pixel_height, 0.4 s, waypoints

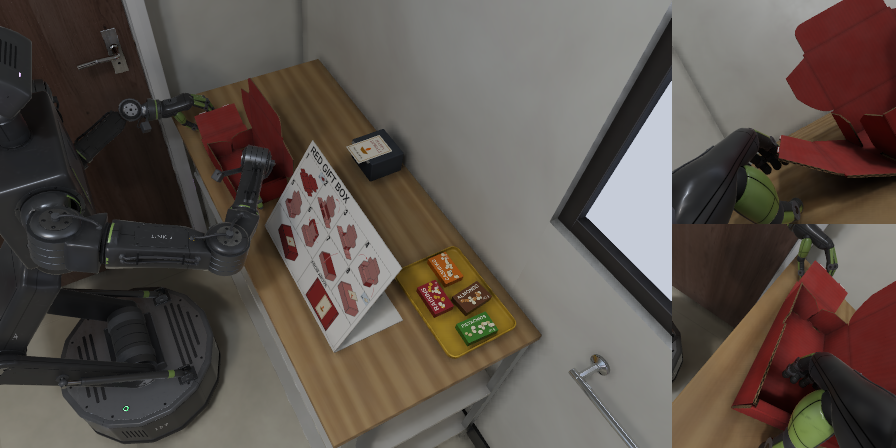R -202 1163 1003, 12 99 -11, -36 15 92, 84, tips 14 -3 125, 21 96 126, 4 96 125, -12 97 121, -28 97 106. L -384 1147 1290, 64 76 12, -68 64 -37, 44, tips 15 -17 124, 20 -76 125, 4 -77 126, -13 -78 122, -27 -80 109. Base. Camera 1188, 2 79 61, 100 -3 0

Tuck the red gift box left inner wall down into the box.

R254195016497500499502t500500500i502504499m500501500r500500500l500500500 L210129037494514492501t500500500i500499500m500500500r500500500l500500500 B500500500
